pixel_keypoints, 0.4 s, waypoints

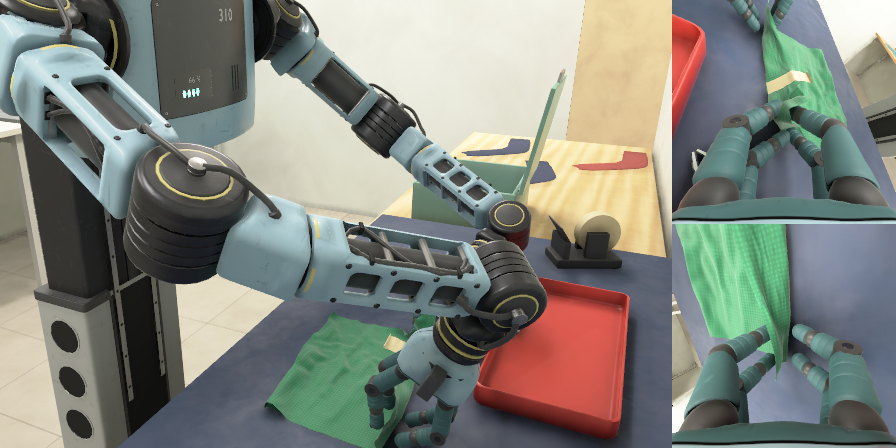R 70 225 705, -41 75 53, 81 56 -17, 16, tips 18 -16 131, 19 16 131, -19 17 131, -19 -16 131. L 132 155 883, -64 67 -37, -77 -60 23, 0, tips 17 4 130, 19 -7 133, -19 1 129, -19 9 134. Base. Camera 485, 1 -94 -35

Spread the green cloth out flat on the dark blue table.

R590673516540774511571800505t500499500i500500500m500500500r500499500 Lt502485492i500529482m500519489r500469481 B500500500
